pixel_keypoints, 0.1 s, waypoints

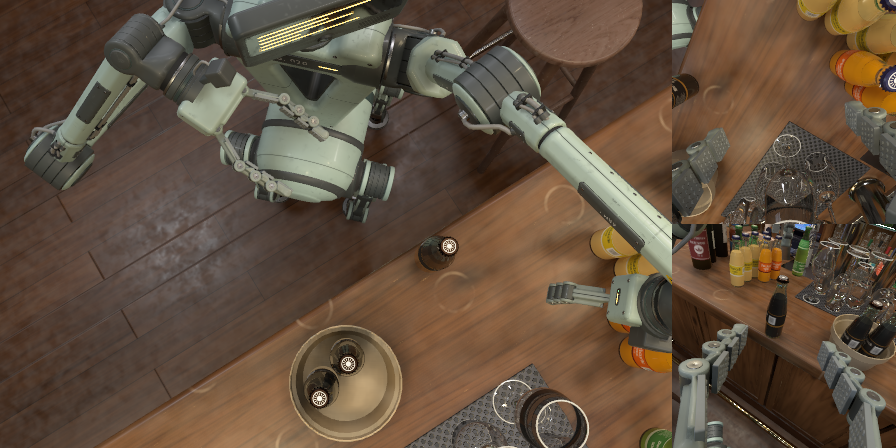R -50 -86 767, 79 54 29, -53 84 -11, 77. L 344 108 749, 0 15 99, 97 22 -4, 116. Camera 953, 0 -15 -99

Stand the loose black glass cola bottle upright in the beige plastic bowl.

R434368477526399492491489491 L810621500813639500710604500
